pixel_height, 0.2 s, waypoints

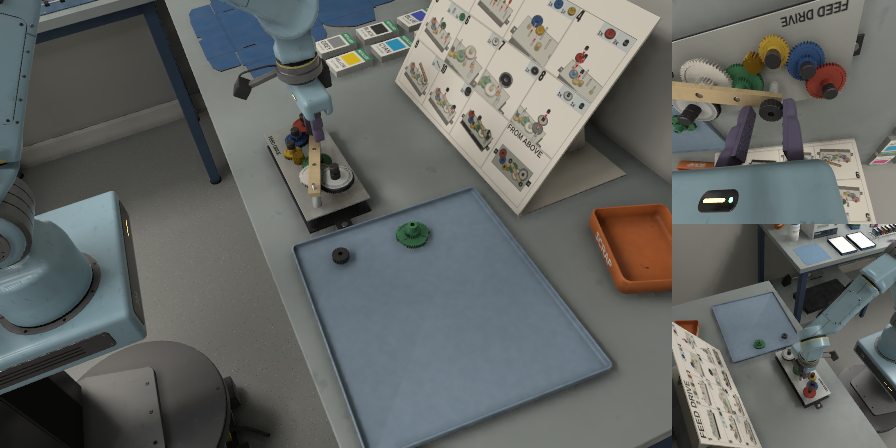R -105 504 705, 1 100 0, -37 0 93, 33. Base. Camera 589, -9 73 68, 99 12 0

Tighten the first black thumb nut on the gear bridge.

R305122085500443500500 B500500500
